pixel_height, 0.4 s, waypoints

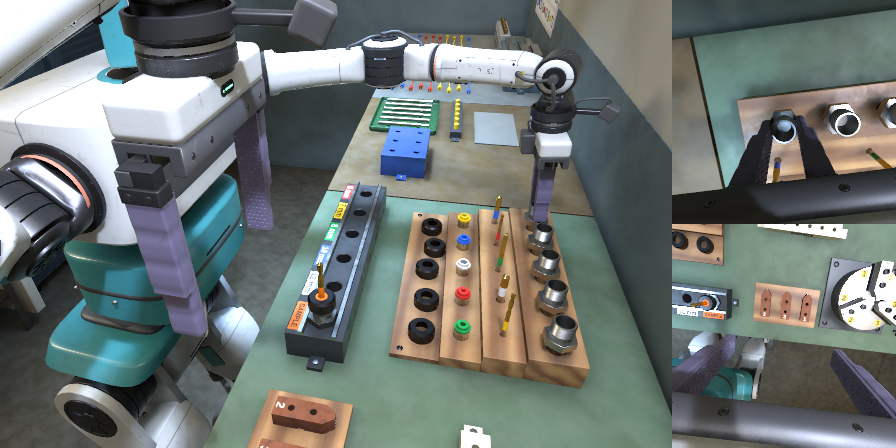R -97 253 314, 0 100 0, -25 0 -97, 128. L 372 492 749, 9 100 -2, -20 0 -98, 31. Base. Camera 581, -1 57 82, 100 2 0

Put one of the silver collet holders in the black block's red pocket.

R228260328 L540196115500500500492 B500500500
